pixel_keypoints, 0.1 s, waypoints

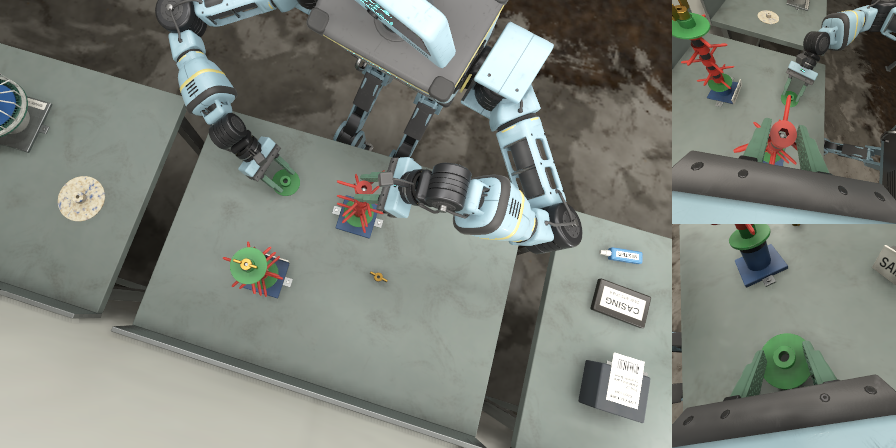R -145 -124 1184, 60 52 61, -53 83 -18, 51. L 60 -77 910, -67 -6 74, 29 -94 19, 35. Camera 1960, 0 -20 -98

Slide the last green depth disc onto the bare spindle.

R418394503451426500446440506 L570448513527440507525454514
